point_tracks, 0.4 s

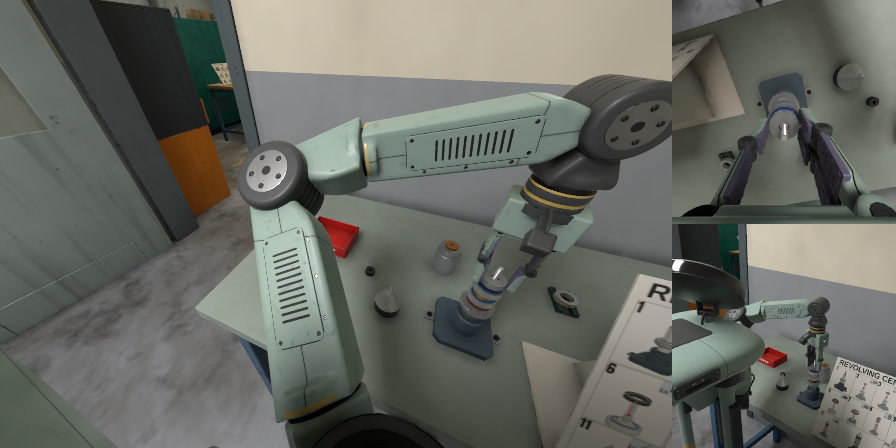R 272 85 377, 0 78 62, -79 -38 48, 36. Base. Camera 481, 0 -78 -62
0: (536.6, 216.3, 0.303)
1: (516.1, 281.7, 0.364)
2: (478.2, 265.4, 0.391)
base: (0.000, 0.000, 0.000)

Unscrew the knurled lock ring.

0: (536.6, 216.2, 0.303)
1: (507.2, 270.6, 0.382)
2: (485.5, 276.0, 0.373)
